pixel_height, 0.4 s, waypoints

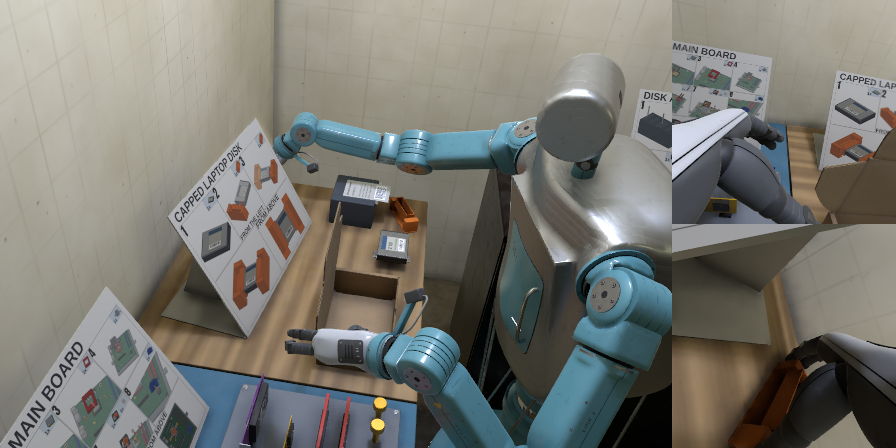R -140 916 1378, -12 94 32, -93 1 -38, 96, tips 15 -17 120, 22 109 122, 4 106 125. L 40 746 706, -13 63 76, 99 1 16, 96, tips 15 12 123, 21 -106 124, 4 -106 125. Base. Camera 939, 4 59 80, 100 -7 0

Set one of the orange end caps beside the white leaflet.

R273173072500494500498t499507502i499491503m501489501 L327334192 B500500500
